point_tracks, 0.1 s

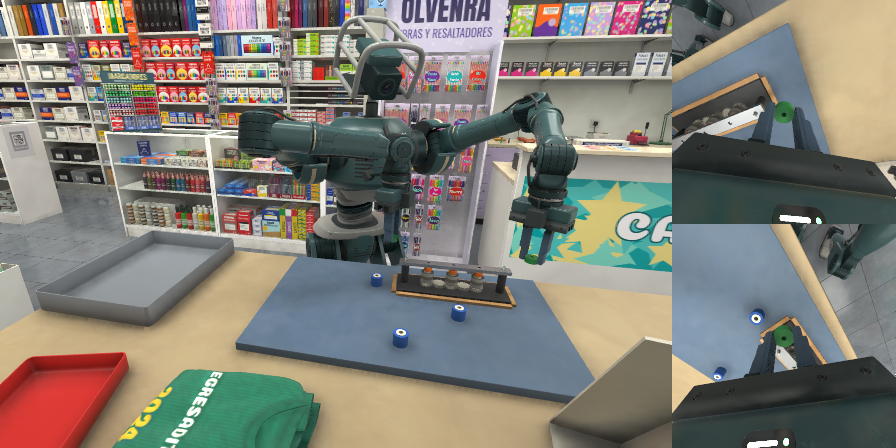R 136 26 852, -1 94 34, 57 -28 78, 24. L 428 69 759, -1 94 35, 67 27 -70, 26. Base. Camera 454, 1 -94 -35
0: (393.9, 185.5, 0.811)
1: (386.7, 236.2, 0.835)
2: (394.7, 230.8, 0.869)
10: (543.7, 202.0, 0.717)
11: (542.9, 258.3, 0.743)
12: (520.7, 251.3, 0.775)
base: (0.000, 0.000, 0.000)

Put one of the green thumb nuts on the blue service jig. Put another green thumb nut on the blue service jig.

0: (386.6, 189.8, 0.835)
1: (381.8, 237.4, 0.869)
2: (385.4, 235.0, 0.884)
10: (544.3, 217.7, 0.727)
11: (537.3, 270.5, 0.762)
12: (527.7, 267.3, 0.776)
